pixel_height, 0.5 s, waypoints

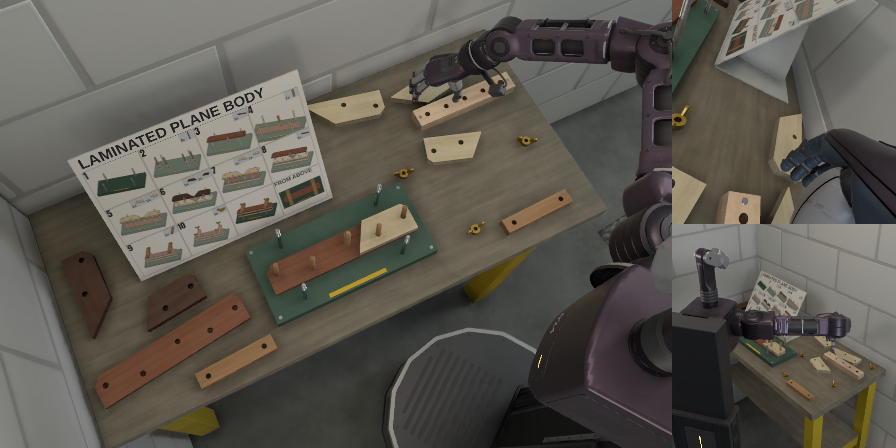R 215 1080 681, 0 100 -1, -100 0 6, 68, tips 12 -1 104, 18 80 105, 3 80 105, -10 80 102, -23 79 90. Base. Camera 1177, 1 94 35, 100 -1 0

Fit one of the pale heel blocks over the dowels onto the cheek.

R447071069501571500500t500500500i500500500m500500500r500500500l500502500 B500500500
